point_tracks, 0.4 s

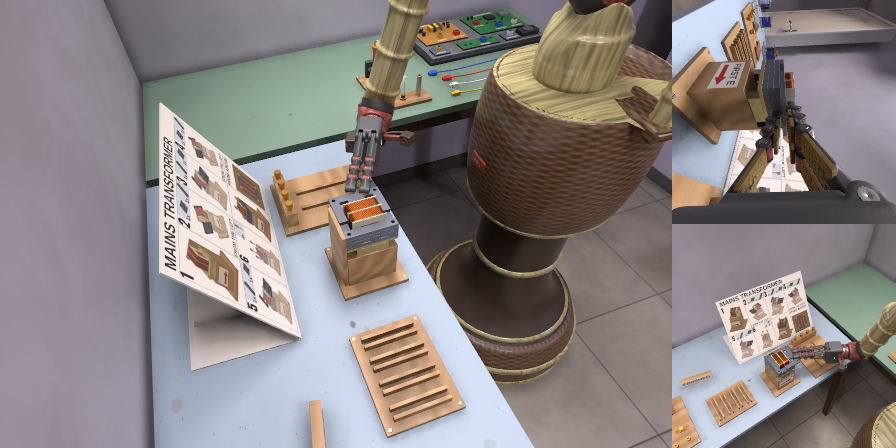R 42 -65 789, -18 72 -67, -6 -68 -73, 8. Base. Camera 680, -6 -68 -73
0: (366.0, 149.4, 0.869)
1: (357.5, 193.8, 0.799)
2: (357.2, 182.8, 0.779)
base: (0.000, 0.000, 0.000)

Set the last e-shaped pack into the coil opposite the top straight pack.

0: (367.2, 151.4, 0.865)
1: (358.8, 194.3, 0.792)
2: (358.6, 186.2, 0.778)
